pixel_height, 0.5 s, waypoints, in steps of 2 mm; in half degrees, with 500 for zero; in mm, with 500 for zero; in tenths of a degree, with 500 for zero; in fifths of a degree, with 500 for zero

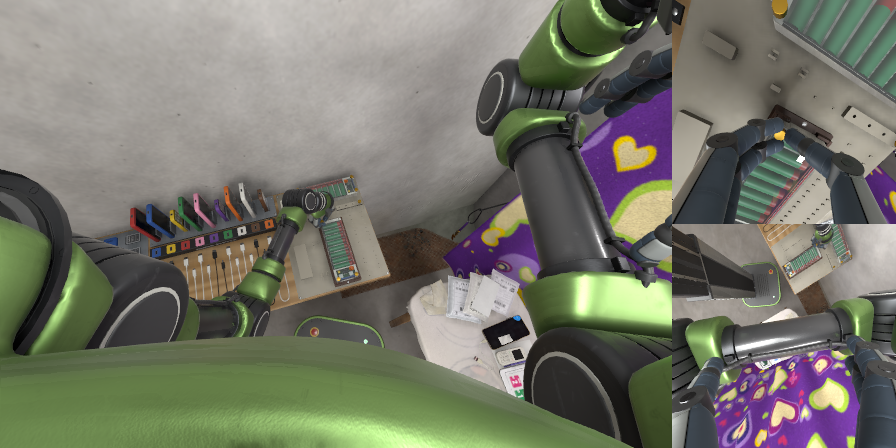R 244 192 139, 0 100 0, 17 0 99, 126, tips 0 -75 146, 12 74 147, -12 74 147. L -47 912 422, 0 100 0, 76 0 65, 0, tips 0 9 145, 12 -9 146, -12 -7 146. Base. Head 10 66. Camera 1814, 0 91 41, 100 0 0

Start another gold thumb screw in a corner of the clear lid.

R629164811 L322221451500627499500t500492497i500505498m500505498 B500500500 E500500
